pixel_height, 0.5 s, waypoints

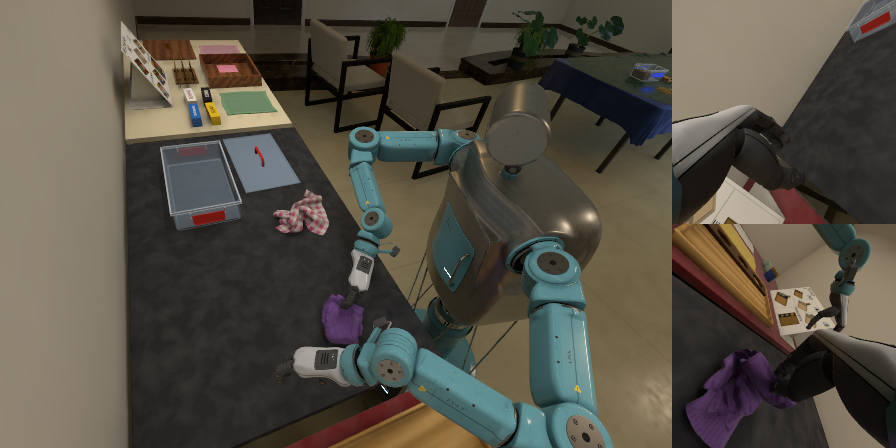R 116 754 489, -33 92 -23, -14 -29 -95, 1, tips 15 34 125, 21 50 126, 7 51 125. L 16 686 268, -20 98 2, 98 20 -8, 46, tips 15 -16 125, 21 -77 125, 4 -77 125. Base. Camera 850, 8 69 72, 99 -12 0

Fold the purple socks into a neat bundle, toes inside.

R347294061469500505499t504535484i497478489m498490494 L302377164500500500501t500500500i500500500m500500500 B500500500
